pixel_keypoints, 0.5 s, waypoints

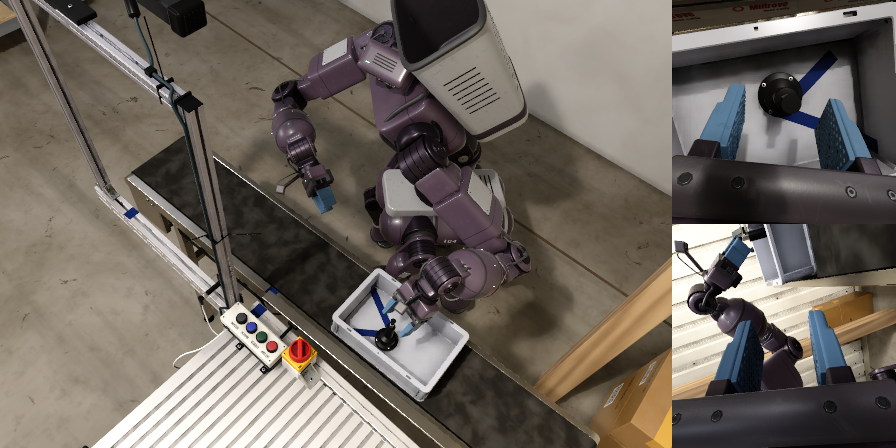R -25 -53 1511, 42 89 -20, -20 30 93, 40. L 153 237 1336, -52 69 50, -51 -72 46, 60. Camera 1346, 6 -56 -82

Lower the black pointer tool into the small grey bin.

R473415500 L599579432557609436577650434
